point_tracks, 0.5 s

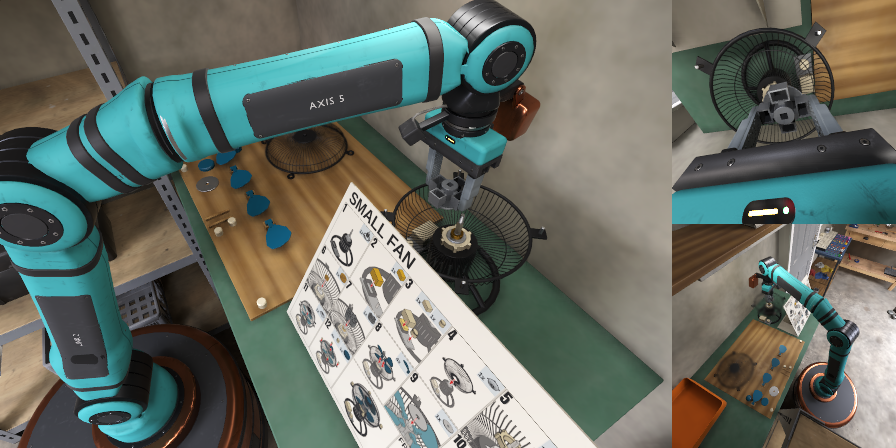R 182 -56 589, 4 66 75, -55 -61 57, 63. Base. Camera 637, -5 -67 -74
0: (464.0, 124.0, 0.499)
1: (466.9, 203.2, 0.565)
2: (429.7, 174.7, 0.613)
base: (0.000, 0.000, 0.000)

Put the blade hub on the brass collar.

0: (484.7, 142.7, 0.508)
1: (483.4, 216.4, 0.577)
2: (448.8, 191.1, 0.618)
